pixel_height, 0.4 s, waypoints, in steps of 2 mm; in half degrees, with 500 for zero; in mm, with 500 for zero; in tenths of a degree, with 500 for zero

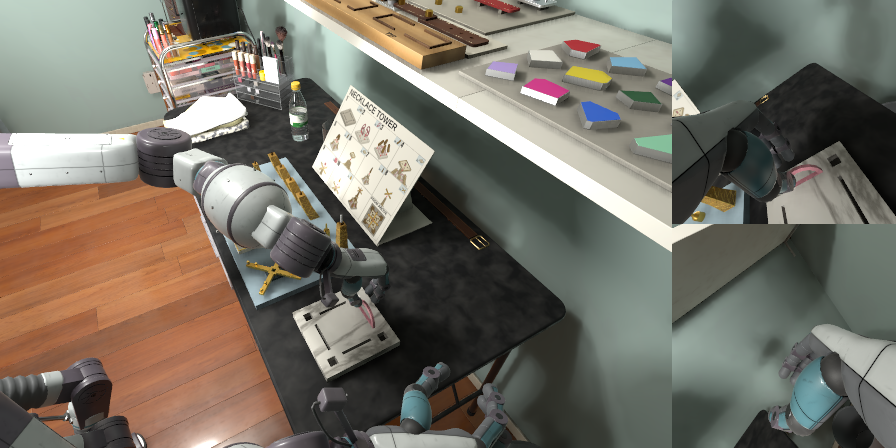R 166 544 234, 51 30 81, 85 0 -53, 45, tips 21 26 153, 30 91 154, 6 91 154. L 50 716 510, 4 100 5, -87 6 -48, 17, tips 21 -40 153, 34 -76 155, 9 -77 155. Base. Camera 1540, -1 70 72, 100 2 0

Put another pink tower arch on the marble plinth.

R462385498500500500499t500500500i500500500m500500500 L312253427498500501506t500503500i500496500m500498500 B500500500
